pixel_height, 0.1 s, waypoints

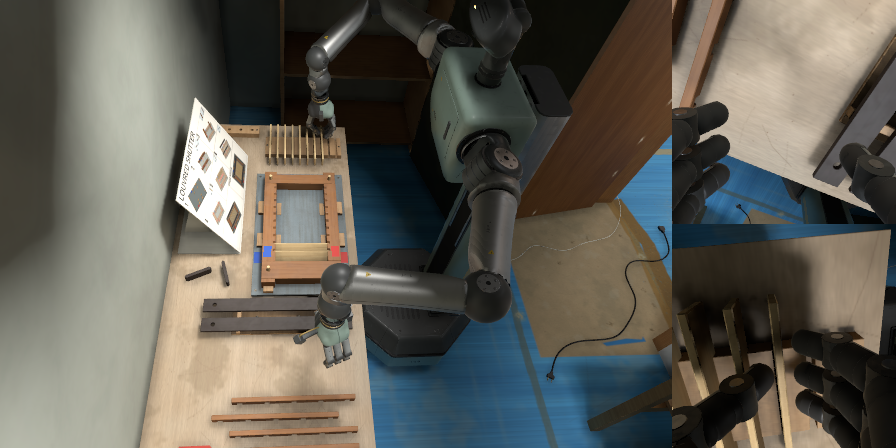R 57 1238 1330, 10 99 1, 99 -10 5, 13, tips 0 -16 145, 23 14 146, 0 14 146, -23 14 147. L 80 1153 471, 0 100 1, -42 0 91, 72, tips 0 46 145, 23 -44 147, 0 -44 146, -23 -44 147. Base. Camera 1289, 7 81 59, 100 -9 0

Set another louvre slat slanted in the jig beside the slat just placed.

R320133038500499501490t500505500i500495500m500495500r500495500 L327342135500501501501t500500500i500499500m500500500r500499500 B499500500
